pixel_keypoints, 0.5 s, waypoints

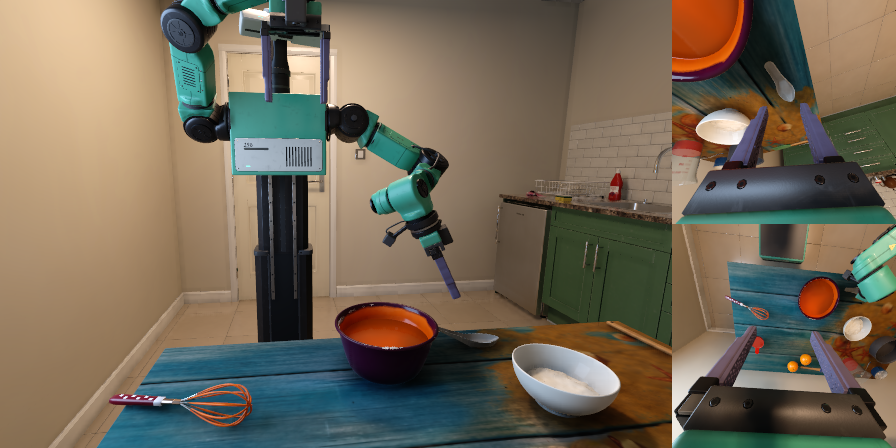R -66 -216 572, -1 98 17, 99 -2 12, 80. L 253 137 742, 44 89 15, 16 -24 96, 47. Camera 398, 0 -99 -17

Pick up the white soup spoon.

R459191499430305499489308499 L584570496603626507616646506
